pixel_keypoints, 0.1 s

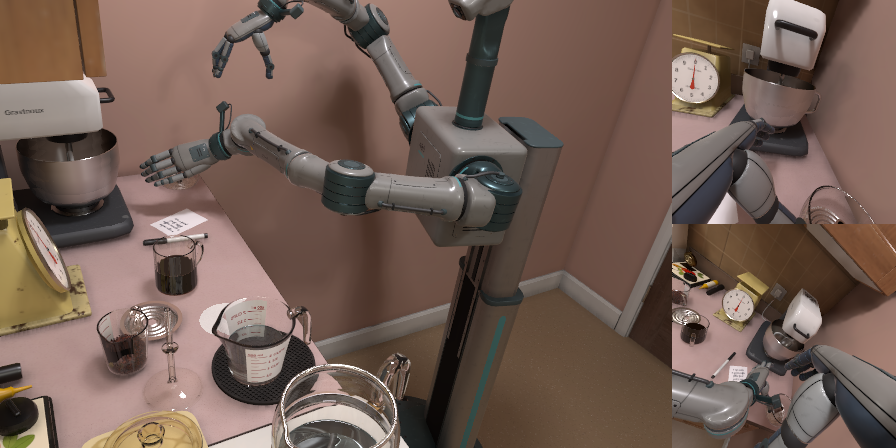R -204 -333 1258, -9 85 51, -95 7 -29, 93, tips 15 -10 122, 21 103 119, 4 105 123, -13 105 119, -28 101 98. L -394 -148 1380, -59 19 78, 73 -29 62, 93, tips 15 32 109, 21 -126 104, 4 -127 108, -13 -124 107, -31 -120 81. Camera 1631, 9 -85 -51

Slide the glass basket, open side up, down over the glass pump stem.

R407190500 L359383522363397520320411524t500497502i500503501m500502500r500502501l501503504
